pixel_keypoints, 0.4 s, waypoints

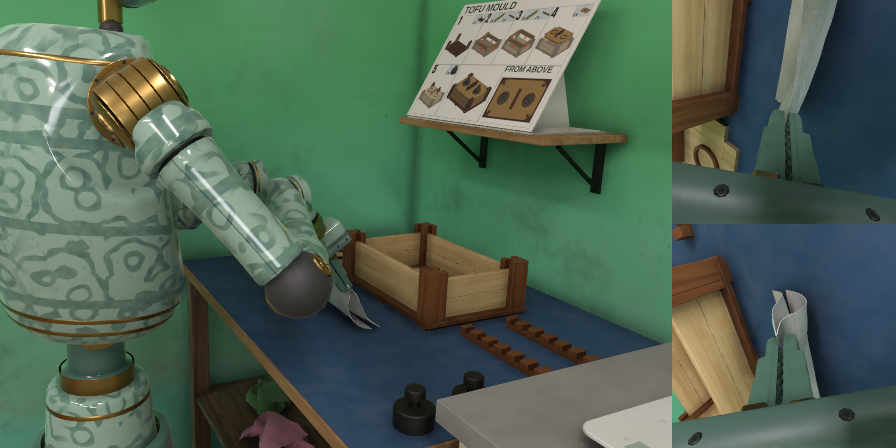R 14 114 1227, 49 76 44, -75 62 -23, 2. L -74 69 1397, 48 76 44, -75 61 -23, 2. Base. Camera 1307, 2 -97 -23

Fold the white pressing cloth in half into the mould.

R498482509531551508524559509 L451452508477520508482513507 B500500500
